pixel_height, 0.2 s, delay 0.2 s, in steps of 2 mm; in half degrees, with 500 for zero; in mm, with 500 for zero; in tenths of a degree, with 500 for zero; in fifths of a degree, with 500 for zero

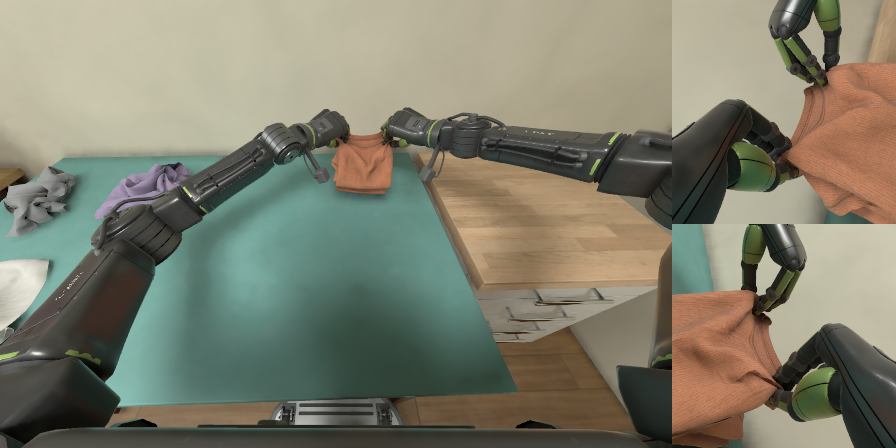R 144 310 587, -16 70 69, -79 -51 33, 1, tips 13 35 125, 21 52 126, 5 51 126, -12 47 122, -28 49 109. L 12 313 593, 21 69 70, -73 58 -36, 1, tips 14 -39 126, 21 -56 126, 4 -54 128, -13 -47 122, -27 -49 109. Base. Head 0 48. Camera 1256, 0 74 67, 100 0 0

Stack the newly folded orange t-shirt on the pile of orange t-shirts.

R386142468501501500499t503522492i499487495m500492496r500500500l500500500 L340142467501499499499t503477491i499512495m500510495r500499500l500500500 B500500500 E501500
